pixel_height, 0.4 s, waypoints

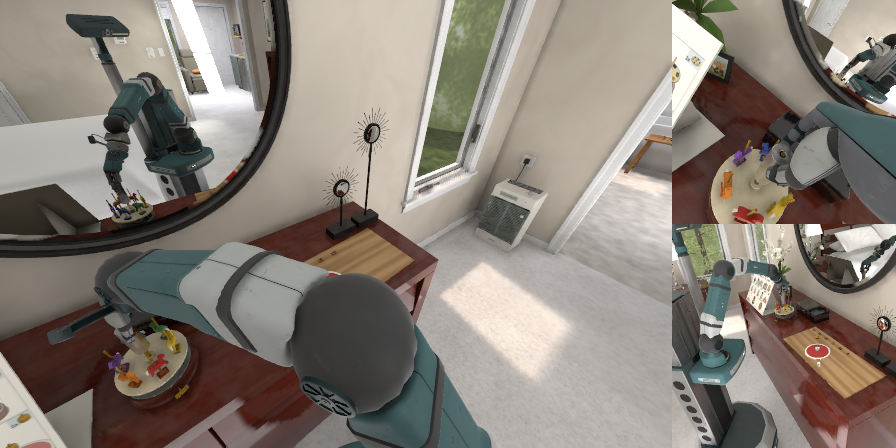R -430 479 270, -16 97 -18, -75 0 67, 14, tips 13 27 125, 15 66 125, 6 45 63. Base. Camera 675, 0 60 80, 100 0 0

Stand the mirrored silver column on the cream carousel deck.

R131337167500501500486t502512497i501490498m500500500 B501500500
